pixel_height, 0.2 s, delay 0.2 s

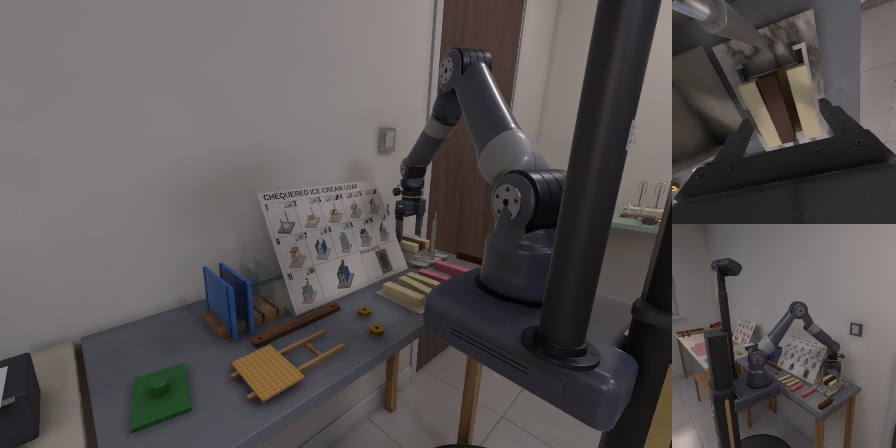R 250 307 1037, 0 100 -1, 75 1 66, 96. Base. Camera 385, 0 25 97, 100 0 0

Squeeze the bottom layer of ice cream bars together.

R408238064 B500500500
